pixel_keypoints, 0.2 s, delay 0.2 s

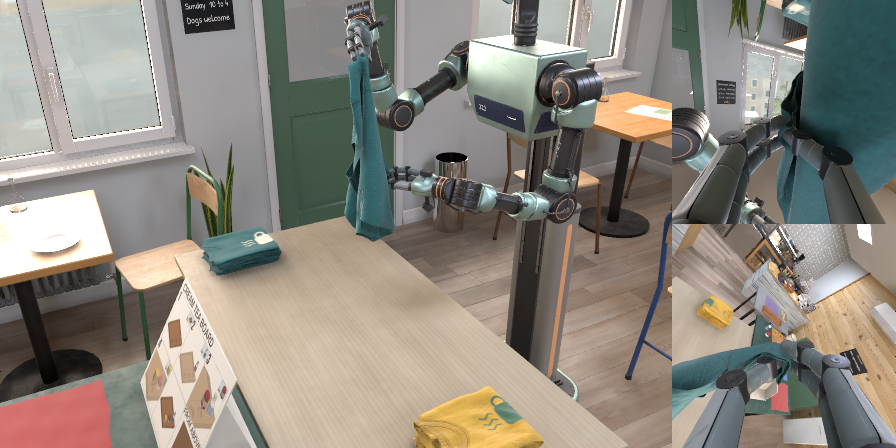R 61 -428 1588, -4 69 -73, -54 -63 -56, 0, tips 0 -5 146, 12 4 146, -12 6 149. L 150 -133 1735, -80 -24 56, -60 46 -66, 0, tips 0 6 147, 12 -6 148, -12 -5 147. Base. Camera 1035, -4 -90 -43

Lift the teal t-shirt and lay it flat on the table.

R513225513515263514511255514t500527484i500482490m500476487 L593432489555422494558415492t500473484i500523488m500520489 B500500500
